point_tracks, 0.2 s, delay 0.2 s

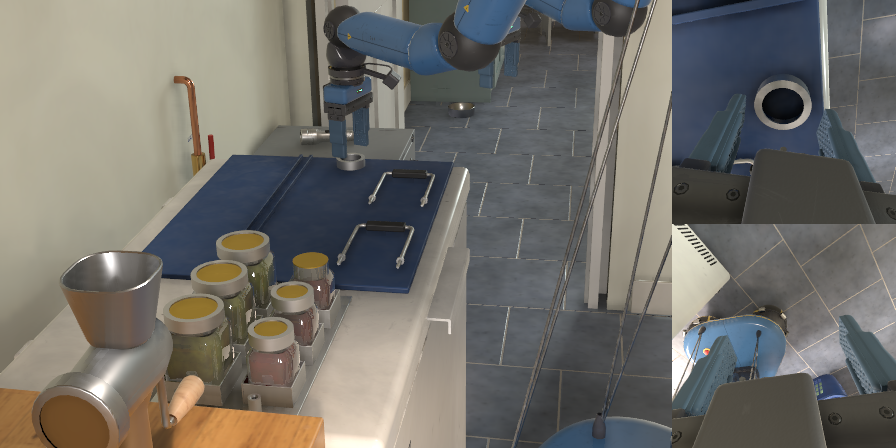R 347 -315 2185, 5 92 40, 62 -34 71, 94. L 27 -148 1923, 5 92 39, 54 -36 76, 66. Base. Camera 677, -5 -92 -40
0: (498.8, 19.0, 2.138)
1: (484.1, 81.5, 2.145)
2: (511.1, 68.9, 2.226)
10: (346.6, 81.7, 1.876)
11: (361.4, 137.2, 1.956)
12: (337.1, 150.9, 1.890)
base: (0.000, 0.000, 0.000)

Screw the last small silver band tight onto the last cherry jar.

0: (498.8, 19.0, 2.137)
1: (484.1, 81.5, 2.144)
2: (511.1, 68.9, 2.225)
10: (347.1, 93.8, 1.884)
11: (361.8, 148.5, 1.965)
12: (337.6, 162.5, 1.899)
